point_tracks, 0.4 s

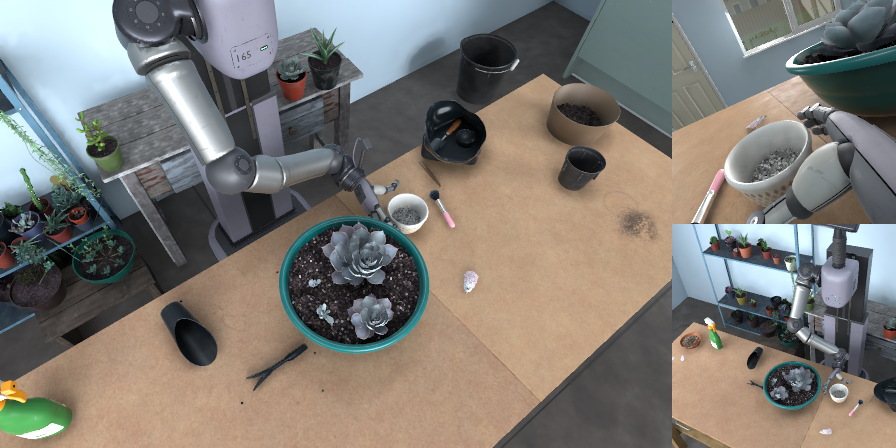R 152 -38 1032, 94 24 25, -7 84 -54, 81, tips 12 -31 89, 18 110 90, 3 111 90, -11 111 87. Camera 1644, 0 -55 -84
0: (352.4, 193.5, 1.002)
1: (400.0, 189.4, 1.059)
2: (400.5, 224.6, 1.004)
3: (0.012, -0.031, 0.089)
4: (0.018, 0.110, 0.090)
5: (0.003, 0.111, 0.090)
6: (-0.011, 0.111, 0.087)

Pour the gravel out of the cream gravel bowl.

0: (359.7, 200.0, 1.006)
1: (406.6, 195.6, 1.063)
2: (407.5, 231.0, 1.009)
3: (0.012, -0.031, 0.090)
6: (-0.011, 0.112, 0.088)
